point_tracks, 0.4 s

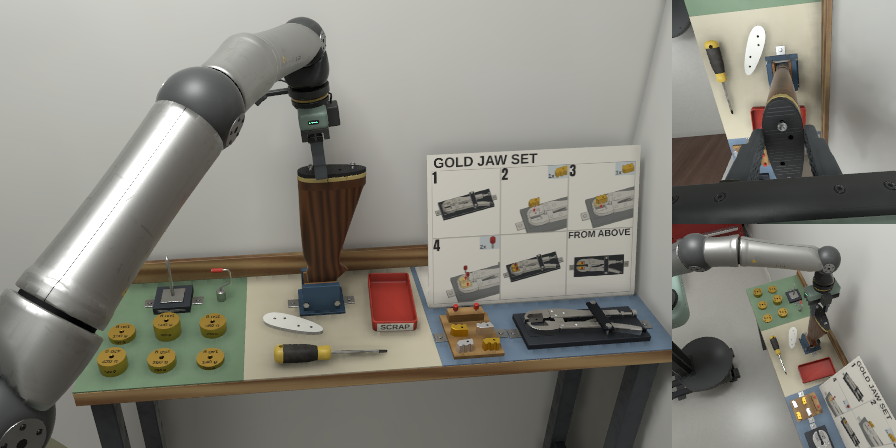R -29 -103 1187, 12 85 52, -8 -51 86, 41. Camera 821, -1 -86 -51
0: (309.7, 101.5, 1.125)
1: (320.0, 172.6, 1.161)
2: (317.9, 157.8, 1.213)

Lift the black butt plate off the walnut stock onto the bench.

0: (309.6, 98.6, 1.123)
1: (319.8, 168.7, 1.163)
2: (318.0, 156.5, 1.206)
